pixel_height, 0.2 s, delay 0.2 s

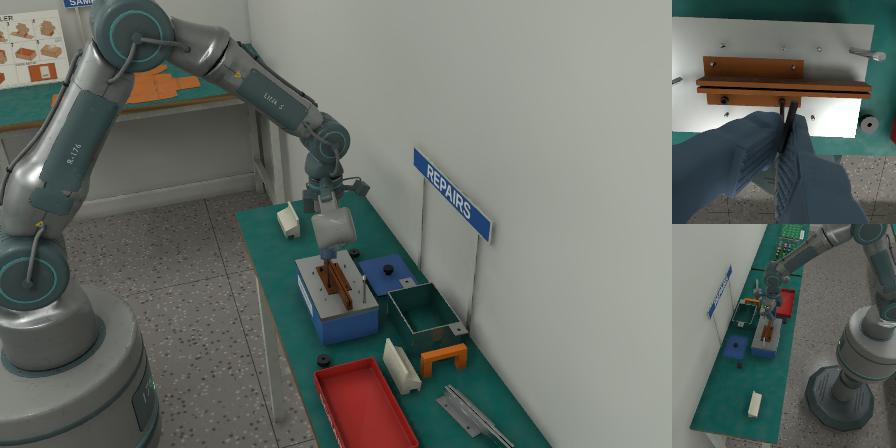R -41 725 1059, -1 100 0, 4 0 -100, 3. Base. Camera 898, -2 53 85, 100 3 0

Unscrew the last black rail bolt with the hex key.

R327250174500586500497
